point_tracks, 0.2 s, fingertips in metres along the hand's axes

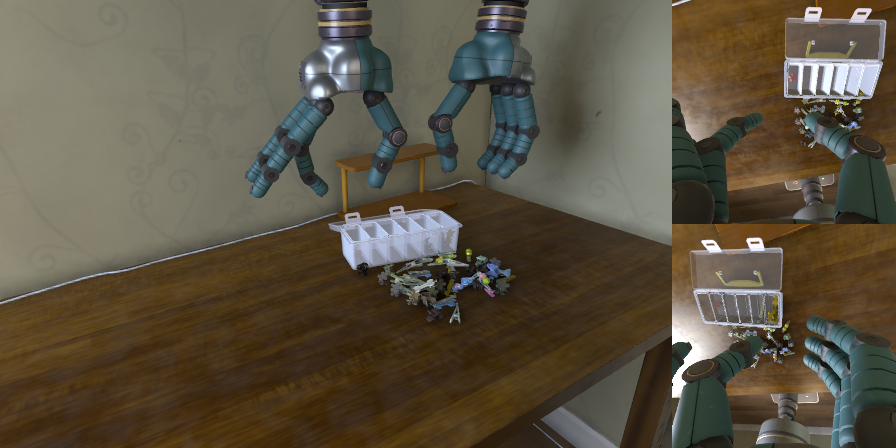R 275 -129 869, -8 94 34, 96 -2 28, 75, tips 0 -53 232, 37 50 235, 0 50 235, -37 50 235. L 22 -83 781, 3 89 45, 96 -15 23, 75, tips 0 53 232, 37 -164 207, 0 -51 234, -37 -164 207. Camera 425, -5 -92 -38
0: (484.7, 96.5, 0.828)
1: (451.7, 158.1, 0.856)
2: (493.0, 159.2, 0.883)
3 thumb: (0.000, -0.053, 0.232)
4 index: (0.037, 0.050, 0.235)
5 middle: (0.000, 0.050, 0.235)
6 ring: (-0.037, 0.050, 0.235)
10: (345.9, 109.6, 0.727)
11: (372.2, 173.6, 0.792)
12: (321.8, 180.5, 0.770)
13 thumb: (0.000, 0.053, 0.232)
14 index: (0.037, -0.164, 0.207)
15 middle: (0.000, -0.051, 0.234)
16 ring: (-0.037, -0.164, 0.207)

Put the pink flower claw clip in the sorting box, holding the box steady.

0: (484.5, 96.9, 0.828)
1: (451.5, 158.5, 0.856)
2: (492.9, 159.6, 0.883)
10: (345.9, 109.9, 0.728)
11: (372.1, 173.8, 0.793)
12: (321.9, 180.6, 0.771)
13 thumb: (0.000, 0.052, 0.231)
14 index: (0.037, -0.163, 0.207)
15 middle: (0.000, -0.050, 0.234)
16 ring: (-0.037, -0.163, 0.206)
